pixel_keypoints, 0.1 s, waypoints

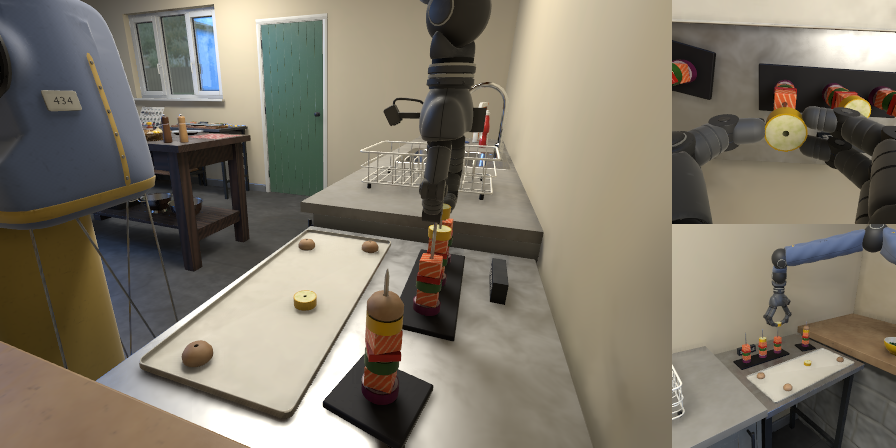R 150 -15 523, -1 94 34, 37 -31 87, 31, tips 0 -28 158, 15 25 160, -15 26 160. Camera 340, 1 -94 -34

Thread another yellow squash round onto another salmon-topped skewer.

R607370504596497517599486493t500503499i500497499m500497499
